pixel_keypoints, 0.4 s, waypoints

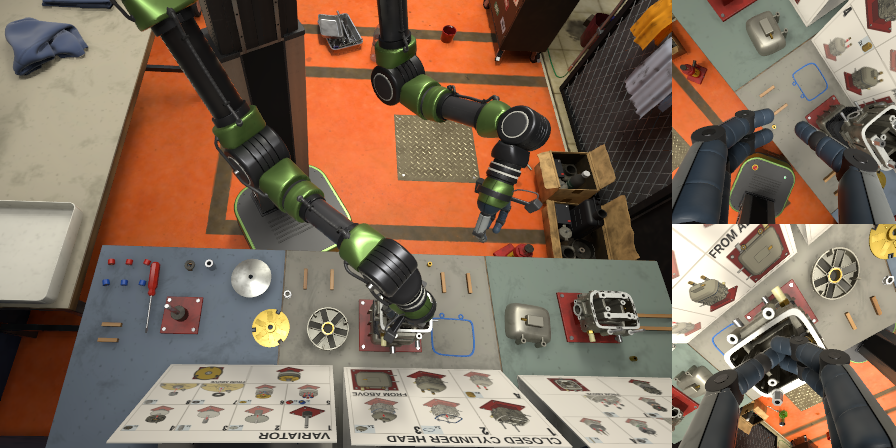R 137 197 826, -4 41 91, -85 -49 18, 0, tips 0 -7 145, 12 -4 142, -12 2 144. L 337 15 850, 14 67 73, -67 61 -43, 21, tips 0 20 146, 12 -18 146, -12 -18 146. Base. Camera 1080, 4 -41 -91

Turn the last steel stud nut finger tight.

R574615500566638500558631500t500507497i500503501m500500500 L658450500t500499499m500500501 B500500500
